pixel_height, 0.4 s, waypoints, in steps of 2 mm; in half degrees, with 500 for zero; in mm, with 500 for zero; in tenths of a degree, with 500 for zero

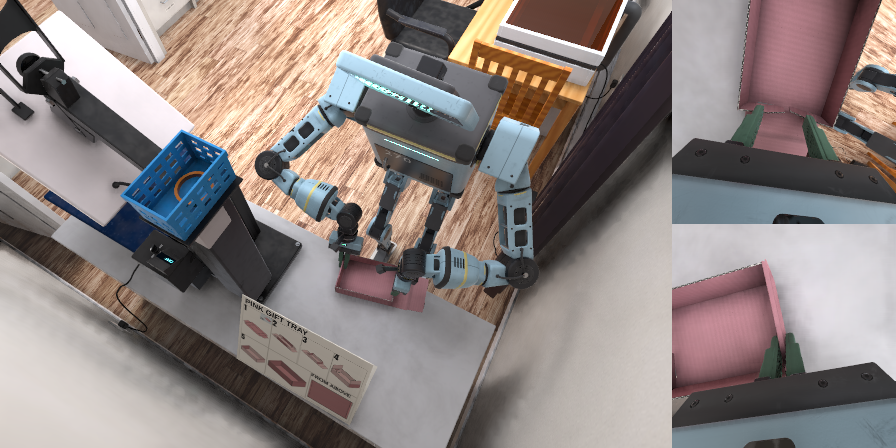R -52 1388 568, -14 88 -45, -96 0 28, 7. L 127 1360 480, -17 98 4, 28 1 96, 55. Base. Camera 2178, -5 88 46, 100 6 0

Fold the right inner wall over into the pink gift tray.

R343263394500500501496 L393282412502497500500 B500500500
